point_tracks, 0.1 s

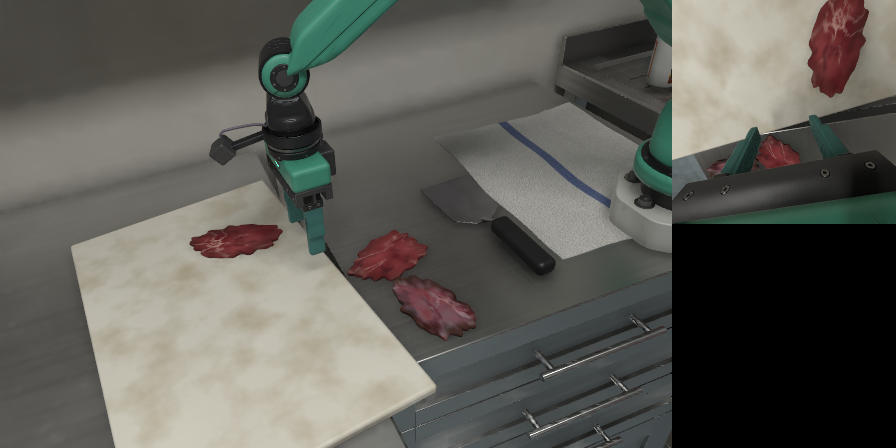R -40 5 730, 8 80 60, -39 -53 75, 68. Camera 507, -9 -80 -60
0: (293.8, 147.5, 0.658)
1: (316.9, 245.7, 0.696)
2: (293.6, 210.2, 0.763)

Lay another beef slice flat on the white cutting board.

0: (336.9, 164.3, 0.655)
1: (362.0, 260.5, 0.695)
2: (328.2, 226.2, 0.758)
